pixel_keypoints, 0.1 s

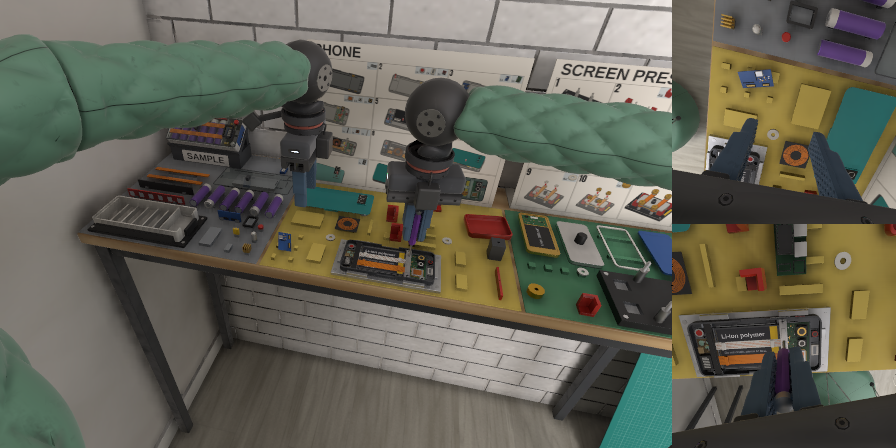R 131 14 657, -3 79 61, 100 5 -1, 13. L -55 -60 709, -3 79 61, 21 -60 77, 51. Camera 488, 3 -79 -62

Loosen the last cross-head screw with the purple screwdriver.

R590414507572504512583510501 L467356499
